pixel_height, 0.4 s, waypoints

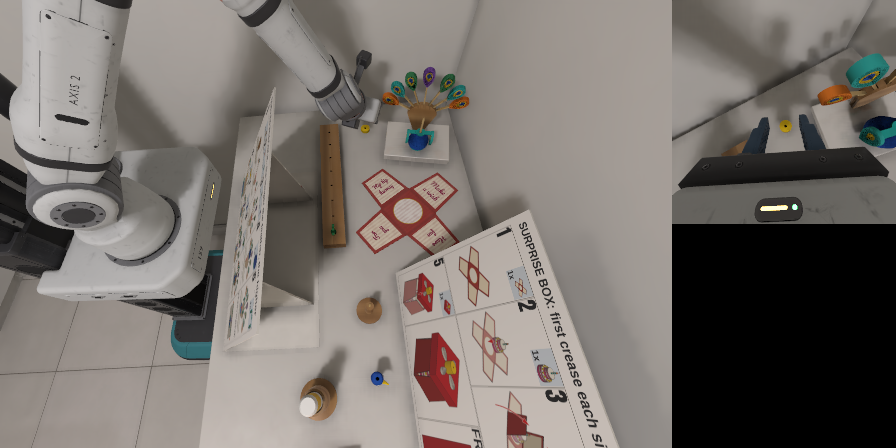R 29 564 582, 25 77 59, 92 0 -39, 42. Camera 636, -7 90 44, 100 7 0

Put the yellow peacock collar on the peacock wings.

R364123022500498500500
